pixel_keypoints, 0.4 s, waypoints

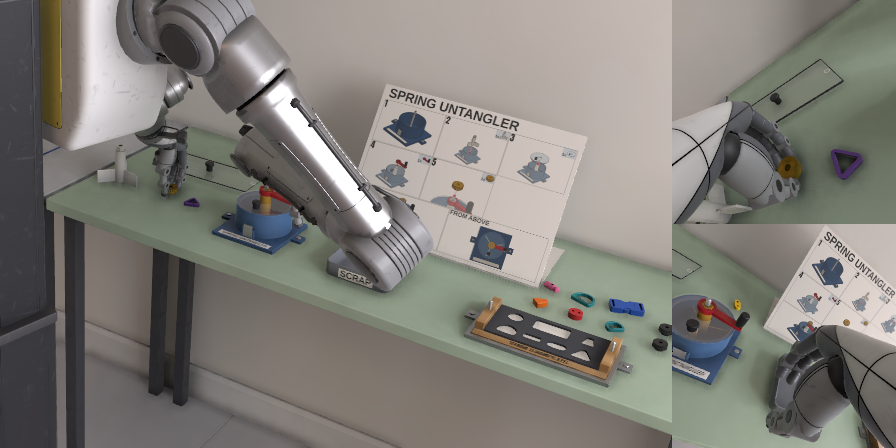R -50 -18 1836, -11 89 44, 59 -30 75, 43, tips 14 21 134, 25 80 135, 6 80 135, -11 43 71. L -344 -79 2122, -11 89 44, -30 39 -87, 21, tips 15 -31 134, 26 -70 135, 6 -67 135, -11 -46 60. Base. Camera 930, 11 -89 -45

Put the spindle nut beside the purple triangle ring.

R478392499460491498483475500t500500500i500501500m500501500r500500500 L338362500333445503338438497t500481494i498510497m500509496r500500500 B500500500
